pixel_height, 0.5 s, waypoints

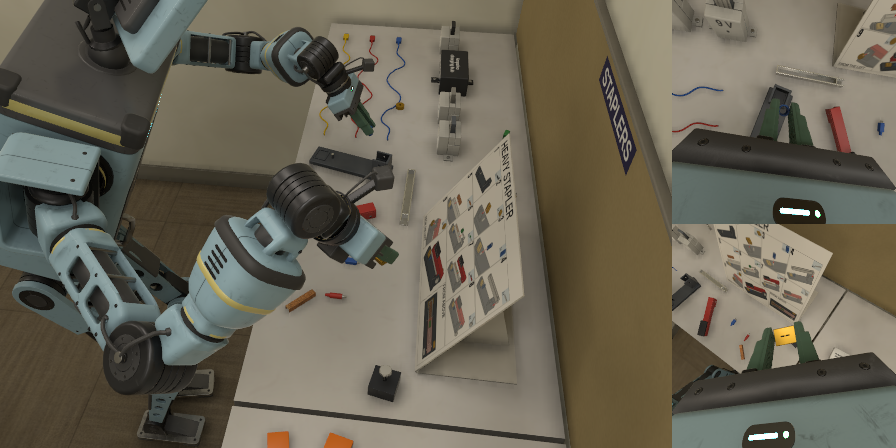R 66 709 638, 51 79 34, 61 -5 -79, 29. L 77 940 1231, 56 82 -12, -21 0 -98, 14. Base. Camera 1087, 0 72 70, 100 0 0

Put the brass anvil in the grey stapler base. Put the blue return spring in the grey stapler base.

R380247379500499500490 L367126148500501501496 B495587442
